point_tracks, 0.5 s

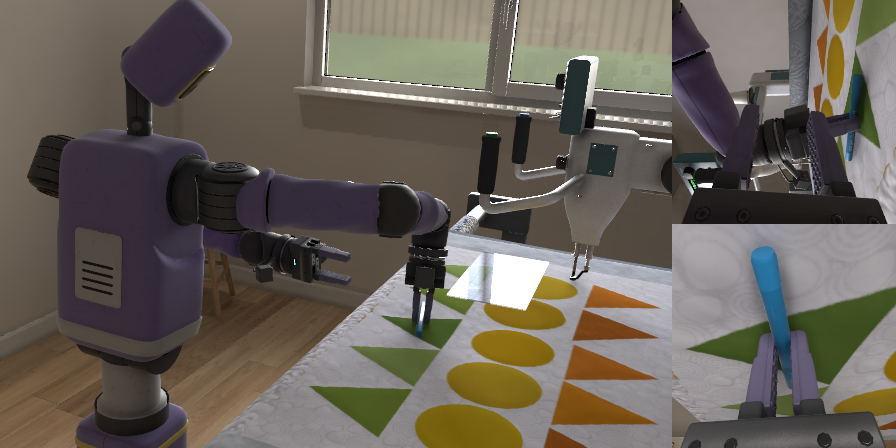R 152 162 1263, -10 99 4, 98 10 -16, 9. L 11 75 1201, 88 19 -44, 2 91 42, 34. Camera 1437, 5 -96 -29
0: (427.3, 247.1, 1.258)
1: (412.2, 313.0, 1.265)
2: (428.7, 315.0, 1.261)
10: (281.8, 252.5, 1.253)
11: (341.9, 281.1, 1.212)
12: (341.5, 253.1, 1.189)

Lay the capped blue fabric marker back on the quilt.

0: (427.9, 243.8, 1.258)
1: (407.6, 309.1, 1.267)
2: (434.7, 312.4, 1.259)
10: (281.9, 252.5, 1.253)
11: (342.1, 281.2, 1.212)
12: (341.7, 253.1, 1.189)
